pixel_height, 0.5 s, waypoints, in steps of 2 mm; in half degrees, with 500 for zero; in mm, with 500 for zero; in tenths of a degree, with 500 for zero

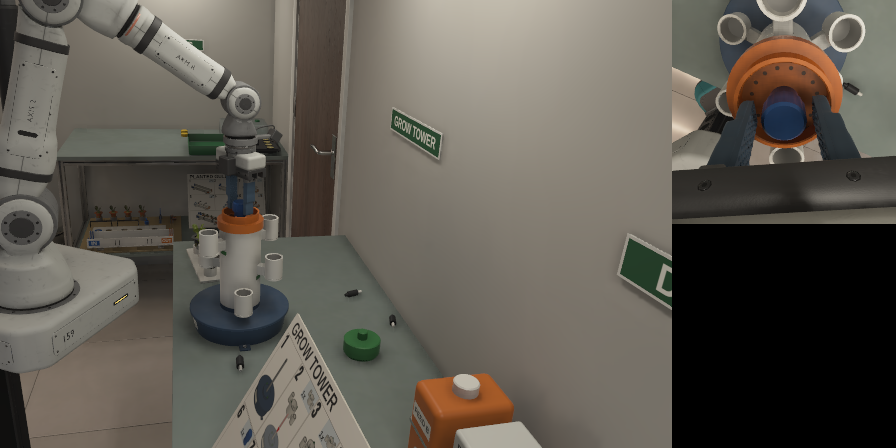R -179 422 1184, 0 100 0, 73 0 -68, 43. Base. Camera 1509, 2 36 93, 100 -6 0

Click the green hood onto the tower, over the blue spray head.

R254188566507501494500
